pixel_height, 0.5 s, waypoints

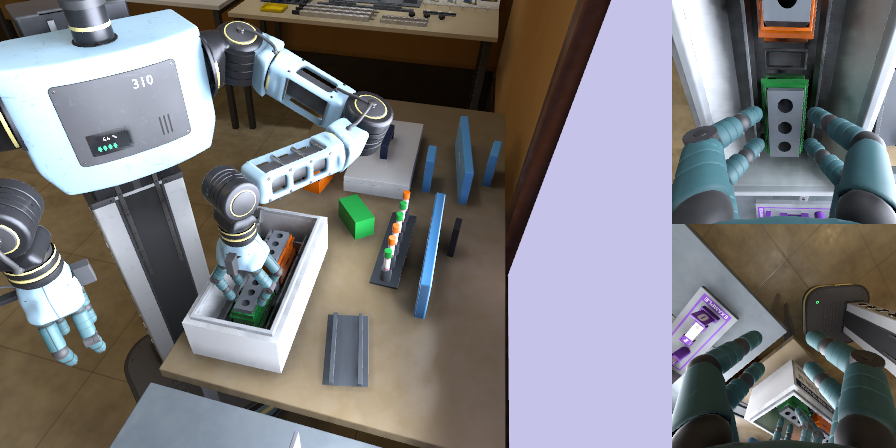R -362 545 374, 0 100 0, -55 0 84, 41, tips 19 -29 131, 19 29 131, -19 29 131, -19 -29 131. L -157 639 539, 0 100 -1, 97 0 -24, 42, tips 19 30 130, 19 -29 131, -19 -29 131, -19 29 131. Base. Camera 735, 0 66 75, 100 0 0

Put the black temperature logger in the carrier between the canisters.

R079335189500500500500i500500500m500500500r500500500 L284255154500474500512t500505501i500493500m500493500r500506500 B500500500
